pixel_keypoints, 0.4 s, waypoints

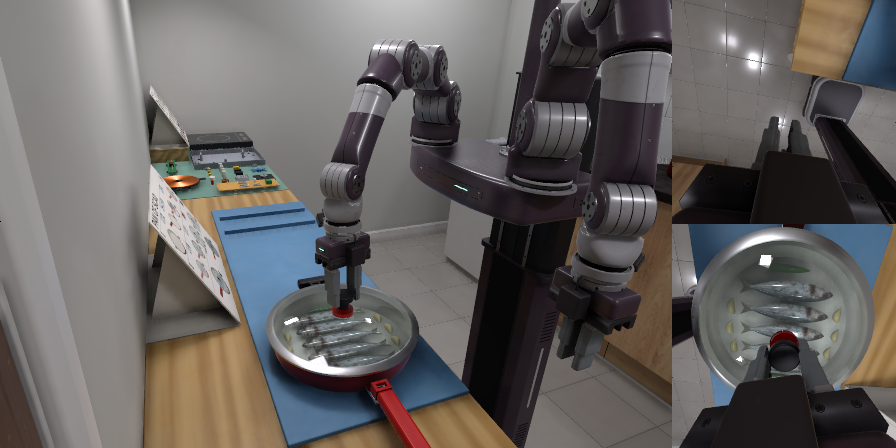R 15 138 832, 1 95 31, -80 20 -57, 38. L 342 187 618, -3 92 39, -36 -37 85, 15. Base. Camera 577, 2 -92 -39

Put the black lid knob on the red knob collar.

R510521504518611478494605531 L758584499 B500500500
